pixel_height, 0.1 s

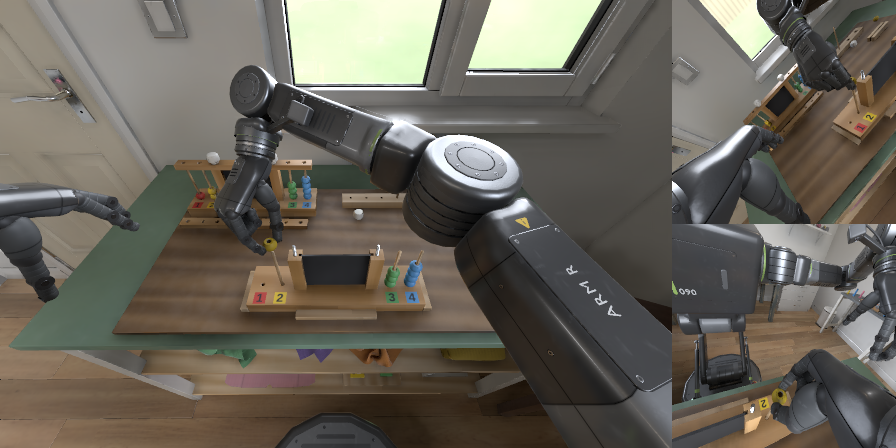R -113 310 254, 28 93 -23, -64 0 -77, 9, tips 15 29 124, 16 62 126, 7 45 64, -10 42 57, -21 41 52. L -331 265 196, 0 100 0, -26 0 -97, 96, tips 15 12 123, 21 -106 124, 4 -106 125, -13 -107 122, -28 -104 102. Base. Head 0 37. Camera 487, 0 72 69, 100 0 0

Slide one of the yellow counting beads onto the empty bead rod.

R266241177500500500491t500508498i501492498m500500500r500499500l500499501 L091253222 B500500500
